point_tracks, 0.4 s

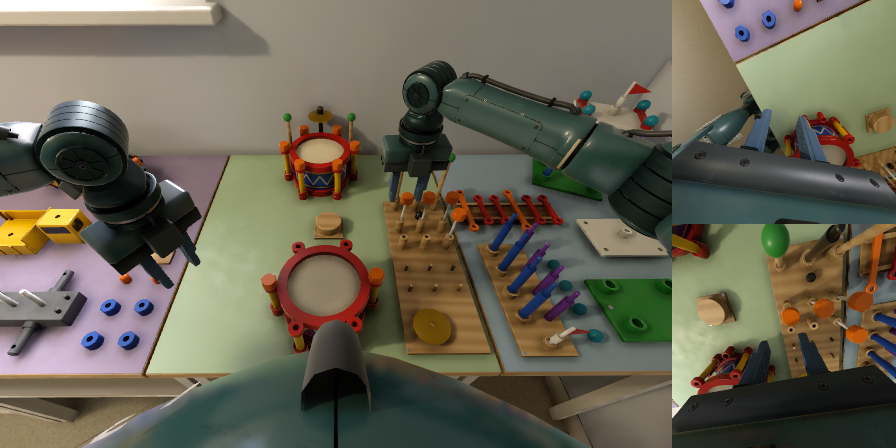R 138 -59 591, 0 67 74, 100 -4 3, 40. L -228 64 432, 1 66 75, 58 -62 54, 35. Base. Head 0 48. Camera 545, 0 -67 -74
0: (416.5, 139.9, 0.503)
1: (389.2, 193.6, 0.590)
2: (419.4, 192.6, 0.592)
10: (135.1, 209.7, 0.342)
11: (193.3, 254.3, 0.447)
12: (160.3, 281.0, 0.417)
base: (0.000, 0.000, 0.000)
head: (0.000, 0.838)

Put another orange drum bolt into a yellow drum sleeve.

0: (419.1, 134.6, 0.524)
1: (393.8, 189.2, 0.608)
2: (421.0, 183.9, 0.618)
10: (91.8, 208.9, 0.331)
11: (152.1, 252.2, 0.440)
12: (135.2, 285.6, 0.403)
